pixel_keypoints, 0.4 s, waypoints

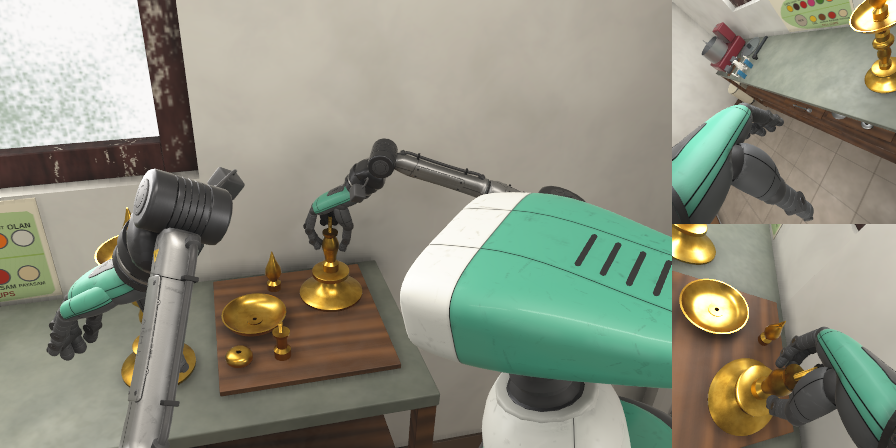R -11 40 1233, 3 87 50, -95 -14 29, 36, tips 15 22 125, 24 72 125, 6 73 125, -9 40 63, -21 39 57. L -217 132 639, 1 87 50, 94 17 -31, 96, tips 15 12 123, 21 -106 124, 4 -106 125, -13 -107 122, -28 -104 102. Base. Camera 1568, -1 -87 -50

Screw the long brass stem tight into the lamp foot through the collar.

R492448500503522515484532485t500505500i500495500m500495500r499500503l500500503 L274541499 B500500500
